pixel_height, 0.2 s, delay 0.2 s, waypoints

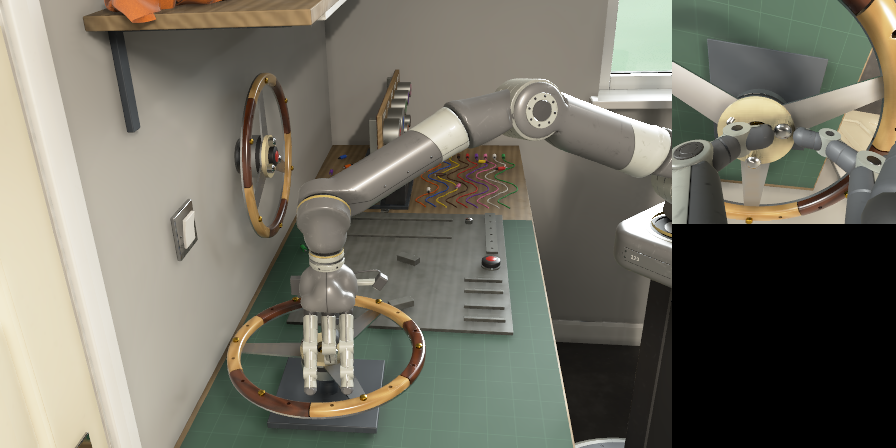R -49 748 1045, -1 100 -3, -4 -3 -100, 20, tips 0 -23 158, 30 125 157, 0 20 160, -30 125 157. Base. Camera 879, -2 43 90, 100 6 0

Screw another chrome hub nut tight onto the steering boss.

R332350131501403499500t500500500i500499500m500500500r500500500 B501500500
